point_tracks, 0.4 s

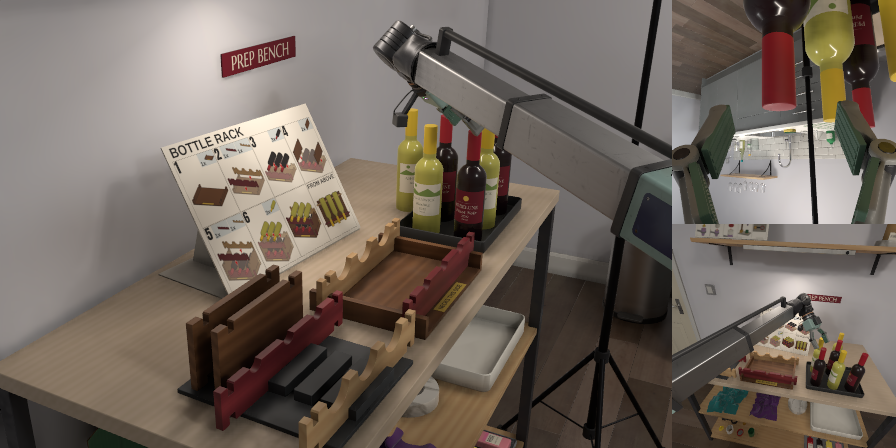R 263 -201 1495, 65 56 51, -38 -35 86, 73. Camera 642, 0 -93 -38
0: (430.8, 83.6, 1.434)
1: (478.1, 128.4, 1.455)
2: (453.7, 117.5, 1.535)

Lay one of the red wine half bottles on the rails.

0: (431.0, 89.4, 1.439)
1: (478.4, 133.6, 1.461)
2: (454.2, 122.4, 1.541)
